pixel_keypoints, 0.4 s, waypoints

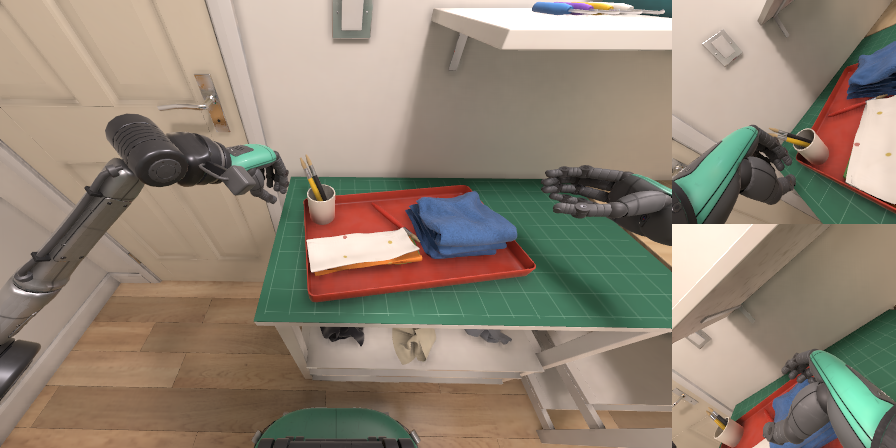R 364 -54 365, -88 -12 47, 42 -67 61, 73, tips 15 3 124, 21 91 125, 4 91 125, -13 91 121, -27 93 108. L -120 -63 449, 12 49 86, -46 80 -39, 12, tips 15 -33 124, 21 -60 125, 4 -61 125, -13 -61 122, -27 -62 109. Base. Head 0 36. Camera 455, 0 -68 -73

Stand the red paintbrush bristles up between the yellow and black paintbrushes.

R836457500726478496716426504t500501500i500500500m500500500r500499500l500500500 L460374510468463491483439506t500510500i500490500m500490500r500490500l500489500 B500500500
